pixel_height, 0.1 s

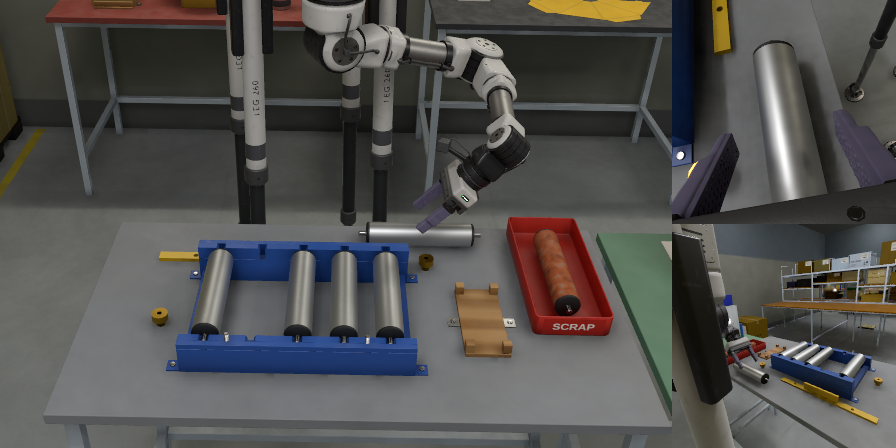R 187 918 1389, -69 72 1, 1 0 100, 74. Base. Camera 989, 1 56 83, 100 -1 0

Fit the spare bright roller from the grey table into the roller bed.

R421222052501500498492 B500500500
